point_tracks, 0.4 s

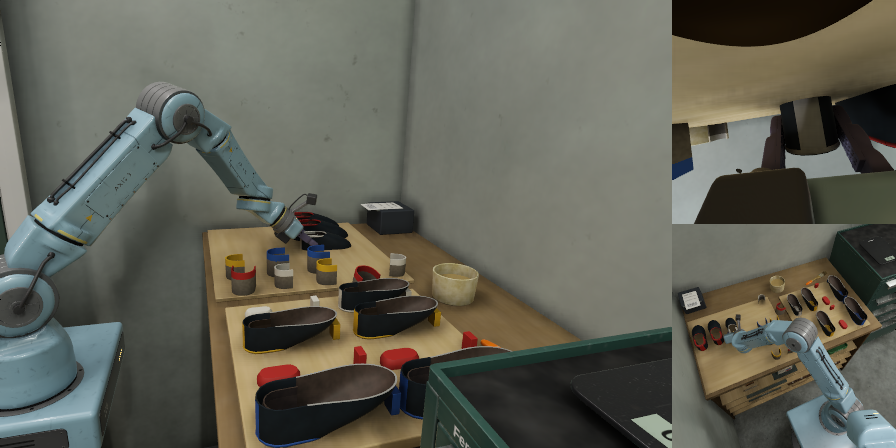R -62 49 1205, 72 58 38, -27 -27 92, 46. Camera 416, 3 -96 -28
0: (276.4, 215.0, 1.160)
1: (314.4, 245.7, 1.175)
2: (308.7, 238.1, 1.236)

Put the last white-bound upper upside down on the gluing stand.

0: (276.4, 211.9, 1.157)
1: (314.3, 242.6, 1.174)
2: (308.9, 235.5, 1.232)
